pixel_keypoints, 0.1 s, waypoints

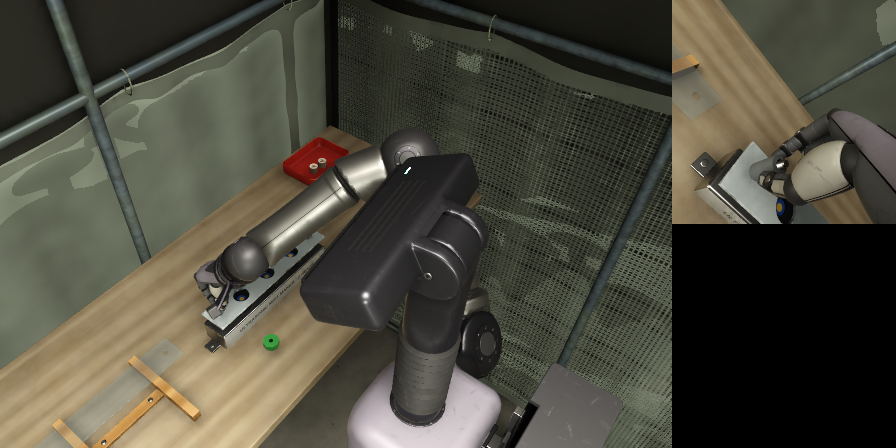R -221 144 1090, 1 71 71, -79 -43 44, 6, tips 13 26 104, 13 51 105, 6 38 53, -8 36 47. Base. Camera 977, -1 -71 -71

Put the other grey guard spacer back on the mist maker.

R371555506384622506377614504t501508497i501492498m500499501r500500500 B500500500
